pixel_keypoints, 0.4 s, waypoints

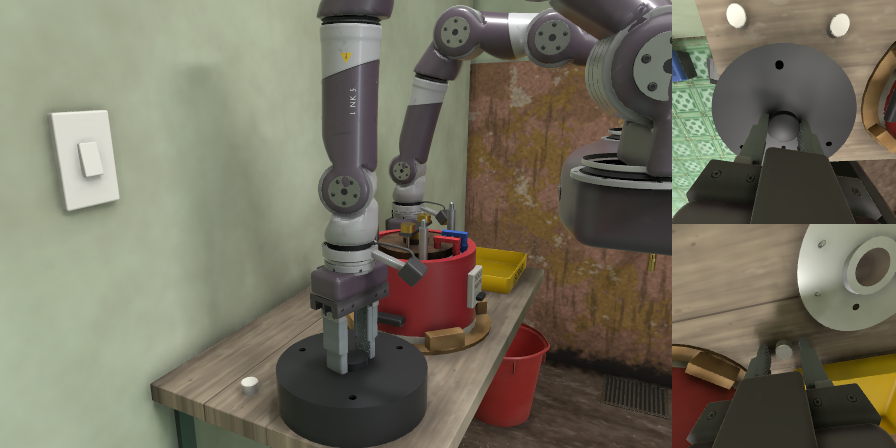R 156 102 1113, 4 97 25, 51 -23 83, 42. L 20 170 674, 2 97 26, 70 -20 68, 43. Base. Camera 402, -3 -97 -25

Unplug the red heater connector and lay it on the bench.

R574401441569493443579485441 L514566501528684496500706506 B500500500
